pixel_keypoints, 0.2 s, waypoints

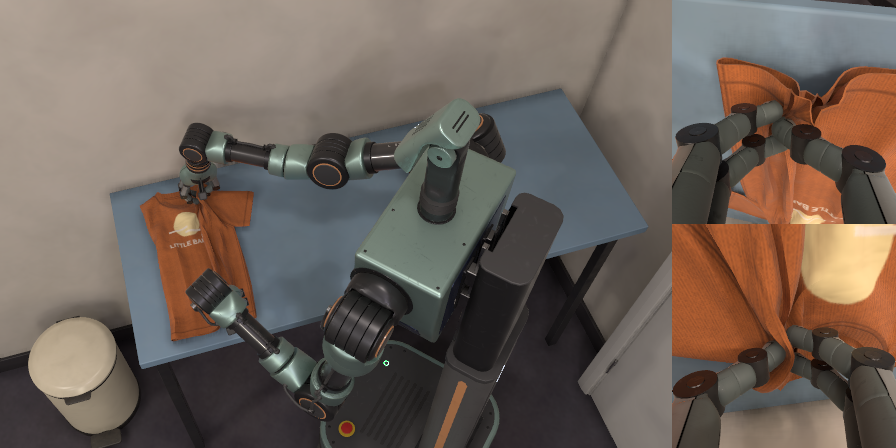R -349 -72 1937, -14 48 86, -95 18 -26, 0, tips 0 -7 143, 12 9 145, -12 9 145. L -247 189 1765, 4 23 97, -95 32 -4, 0, tips 0 0 141, 12 -9 146, -12 -2 143. Base. Camera 1616, 1 -55 -84

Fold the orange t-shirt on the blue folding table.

R361417494366453495358456495t500517491i500487493m500486494 L382607495388619495396615495t500488493i500517491m500511495 B500501500
